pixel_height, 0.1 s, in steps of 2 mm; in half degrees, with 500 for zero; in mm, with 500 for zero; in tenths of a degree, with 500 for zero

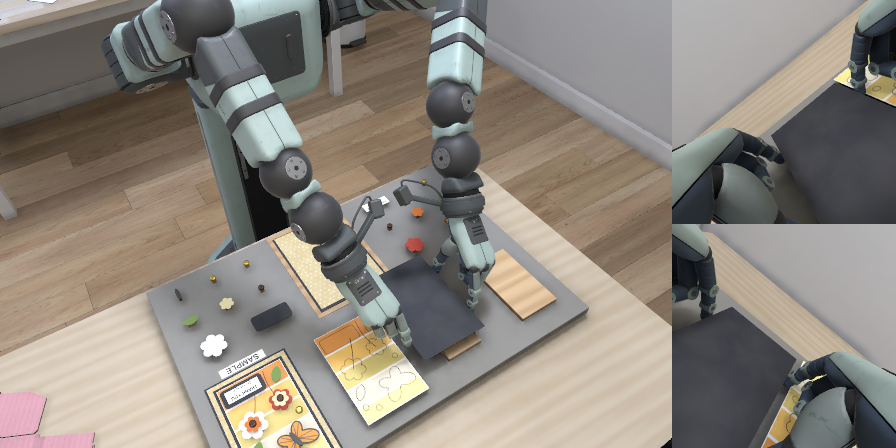R 46 670 430, 21 97 13, 51 1 -86, 48, tips 13 -2 104, 13 81 105, 5 37 62, -8 34 56. L 148 671 491, -23 97 -12, -50 -1 86, 48, tips 12 2 104, 12 -81 105, 5 -36 63, -9 -34 55. Base. Camera 1516, -4 73 68, 100 5 0

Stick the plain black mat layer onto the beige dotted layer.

R389320423500500500499t502500500i501500500m500500500r500500500 L452285422500500500499t502499500i500500500m500500500r500500500 B493497500
